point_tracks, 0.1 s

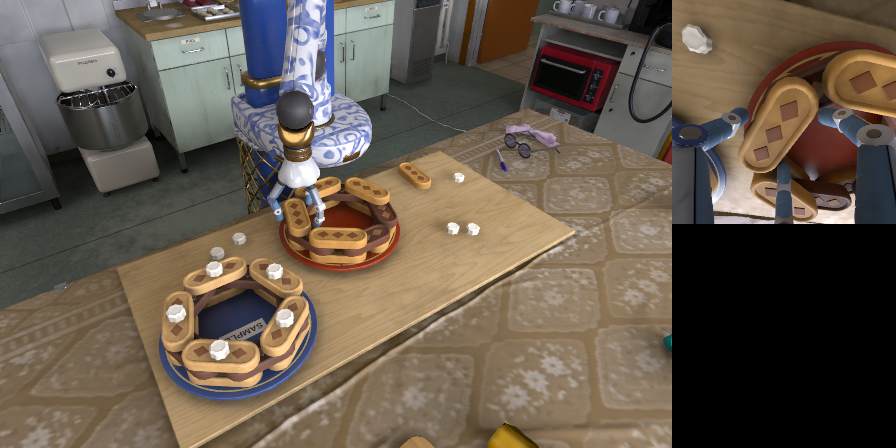R -80 -28 1021, 0 79 62, 97 -16 19, 86, tips 0 -51 147, 44 25 147, -44 25 147. Base. Camera 706, -1 -78 -62
0: (297.8, 166.4, 0.947)
1: (278.1, 214.4, 1.011)
2: (322.7, 207.6, 1.031)
3: (0.000, -0.051, 0.147)
4: (0.044, 0.025, 0.147)
5: (-0.044, 0.025, 0.147)
base: (0.000, 0.000, 0.000)

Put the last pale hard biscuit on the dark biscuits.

0: (300.5, 155.4, 0.935)
1: (280.4, 204.6, 0.999)
2: (325.6, 197.5, 1.020)
3: (0.000, -0.051, 0.146)
4: (0.044, 0.026, 0.147)
5: (-0.045, 0.026, 0.147)
